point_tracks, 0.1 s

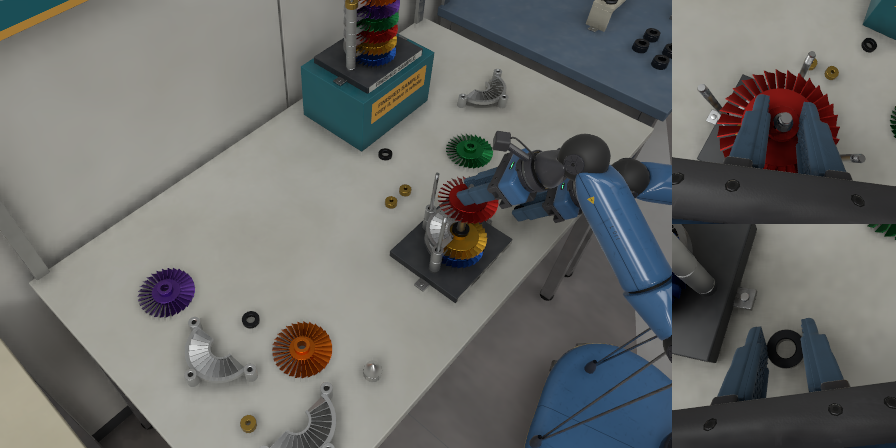R 400 -35 1259, -65 22 73, 39 -72 57, 32. L 246 -61 1079, -62 18 76, 47 -69 54, 27. Base. Camera 1004, -1 -62 -78
0: (574.0, 192.2, 1.171)
1: (518.6, 215.5, 1.244)
2: (523.7, 198.3, 1.274)
10: (525.2, 173.7, 0.987)
11: (473.1, 181.3, 1.092)
12: (464.2, 198.3, 1.066)
base: (0.000, 0.000, 0.000)

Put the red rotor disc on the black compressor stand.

0: (578.8, 182.4, 1.148)
1: (523.7, 201.5, 1.230)
2: (525.7, 194.7, 1.241)
10: (520.6, 187.7, 1.015)
11: (467.7, 198.5, 1.112)
12: (463.9, 205.7, 1.101)
